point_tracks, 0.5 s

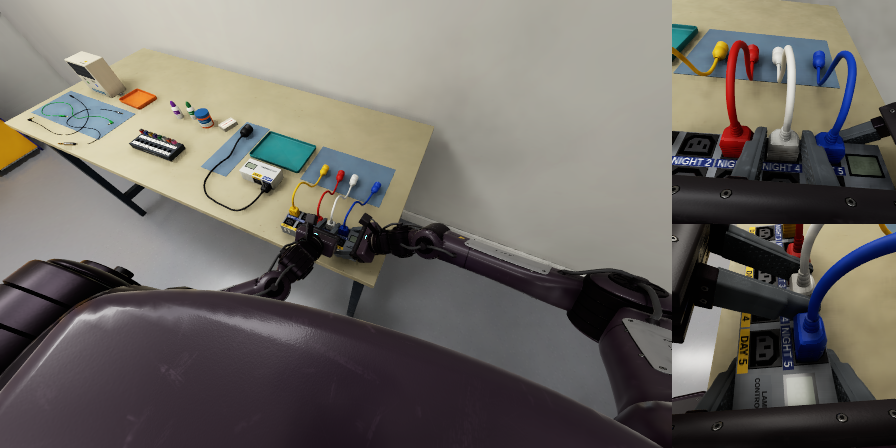R 25 59 737, -68 7 72, 41 -78 47, 75. L -16 2 718, 37 -42 83, 91 36 -22, 33. Camera 1485, 0 -51 -86
0: (373.6, 240.9, 0.650)
1: (336.7, 254.4, 0.715)
2: (348.7, 229.6, 0.759)
10: (312.3, 243.0, 0.618)
11: (337.7, 226.9, 0.712)
12: (322.0, 220.6, 0.724)

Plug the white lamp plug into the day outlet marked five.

0: (373.8, 242.3, 0.655)
1: (338.0, 254.1, 0.723)
2: (348.7, 232.1, 0.762)
10: (312.4, 242.3, 0.614)
11: (332.8, 224.0, 0.712)
12: (326.8, 221.6, 0.716)
